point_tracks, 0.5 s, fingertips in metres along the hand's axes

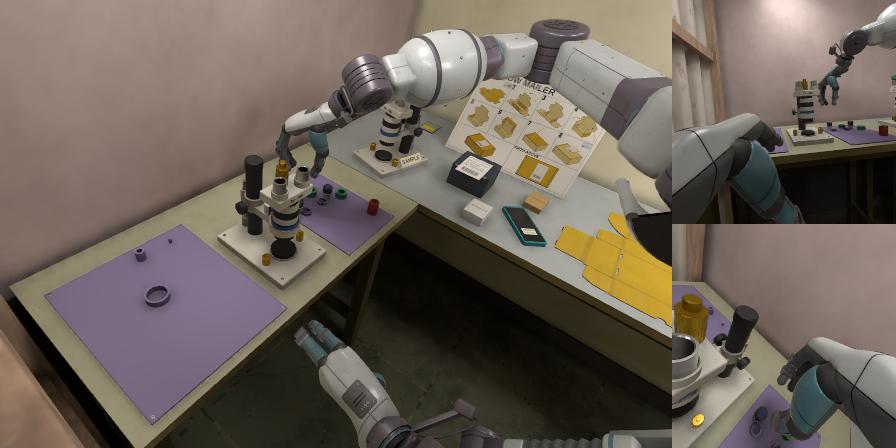R -80 -136 895, -12 74 66, -91 -35 23, 42, tips 21 27 153, 34 89 155, 9 89 154. L 9 235 659, -15 10 98, 71 70 4, 119, tips 21 14 152, 30 -130 154, 6 -130 154. Base. Camera 636, 13 -75 -65
0: (304.4, 118.3, 0.815)
1: (312.8, 169.6, 0.887)
2: (289.4, 161.2, 0.902)
3 thumb: (0.021, 0.027, 0.153)
4 index: (0.034, 0.089, 0.155)
5 middle: (0.009, 0.089, 0.154)
10: (353.6, 379.3, 0.541)
11: (368.4, 385.4, 0.662)
12: (311.4, 330.4, 0.657)
13 thumb: (0.021, 0.014, 0.152)
14 index: (0.030, -0.130, 0.154)
15 middle: (0.006, -0.130, 0.154)
base: (0.000, 0.000, 0.000)

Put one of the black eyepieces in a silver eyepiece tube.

0: (302.9, 144.6, 0.857)
1: (311.1, 190.9, 0.931)
2: (287.7, 183.7, 0.941)
3 thumb: (0.021, 0.027, 0.154)
5 middle: (0.009, 0.090, 0.155)
10: (353.7, 379.6, 0.542)
11: (368.4, 385.7, 0.662)
12: (311.5, 330.8, 0.657)
13 thumb: (0.021, 0.013, 0.152)
